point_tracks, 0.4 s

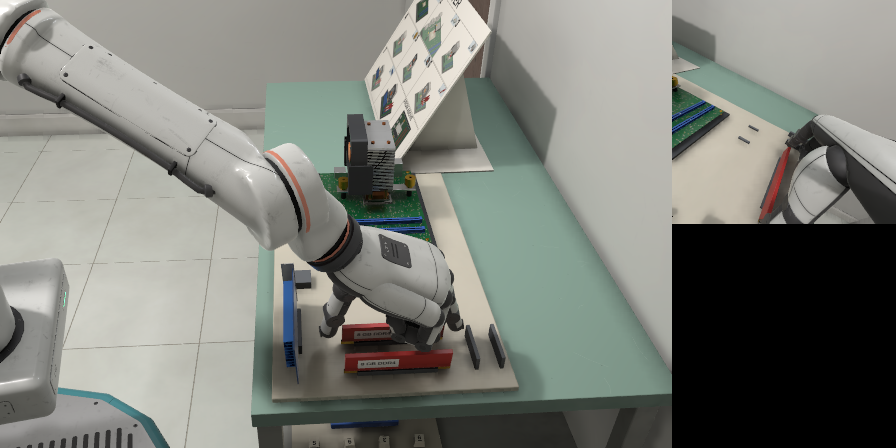R 73 125 850, -1 67 74, 100 -4 5, 99, tips 21 -16 175, 21 147 177, 9 62 105, -14 57 94, -31 55 84. Base. Camera 644, 0 -81 -58
0: (401.2, 262.7, 0.761)
1: (346.1, 324.5, 0.846)
2: (439.4, 320.1, 0.853)
3: (0.021, -0.016, 0.175)
4: (0.021, 0.147, 0.177)
5: (0.009, 0.062, 0.105)
6: (-0.014, 0.057, 0.094)
7: (-0.031, 0.055, 0.084)
base: (0.000, 0.000, 0.000)

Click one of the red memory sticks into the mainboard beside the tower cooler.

0: (401.0, 262.5, 0.762)
1: (350.8, 324.1, 0.847)
2: (434.3, 320.2, 0.853)
3: (0.021, -0.005, 0.177)
4: (0.021, 0.142, 0.179)
6: (-0.014, 0.057, 0.093)
7: (-0.030, 0.055, 0.084)
